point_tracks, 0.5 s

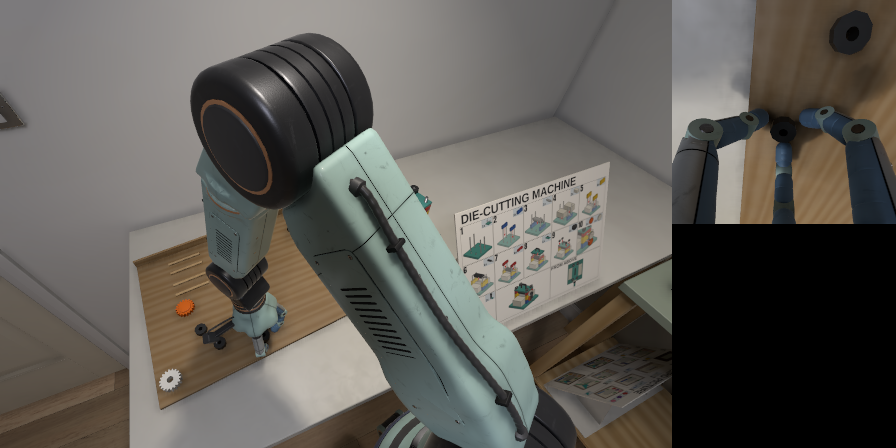R -158 242 722, 1 67 74, -16 -73 66, 36, tips 0 -26 147, 22 13 147, -23 13 147. Base. Head -39 48. Camera 721, 0 -67 -74
0: (252.2, 307.1, 0.633)
1: (262.9, 346.1, 0.703)
2: (262.5, 321.8, 0.740)
3: (0.000, -0.026, 0.147)
4: (0.022, 0.013, 0.147)
5: (-0.023, 0.013, 0.147)
base: (0.000, 0.000, 0.000)
head: (-0.680, 0.838)

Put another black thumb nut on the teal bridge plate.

0: (252.3, 307.0, 0.633)
1: (262.9, 342.5, 0.708)
2: (262.6, 324.9, 0.735)
3: (0.000, -0.017, 0.147)
4: (0.014, 0.008, 0.147)
5: (-0.015, 0.008, 0.147)
head: (-0.678, 0.838)
